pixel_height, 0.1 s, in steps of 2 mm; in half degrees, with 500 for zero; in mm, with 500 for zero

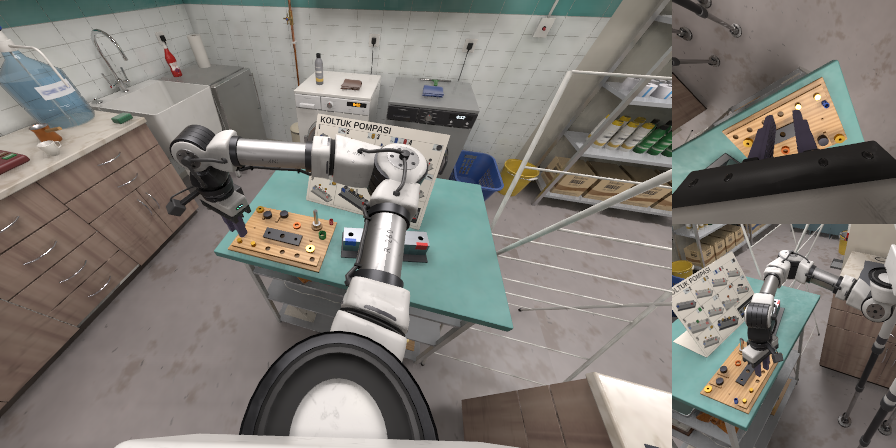R -251 437 368, 0 100 -1, -85 0 53, 25. Camera 1462, 0 75 66, 100 0 0

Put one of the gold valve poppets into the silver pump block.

R244229492500509500500
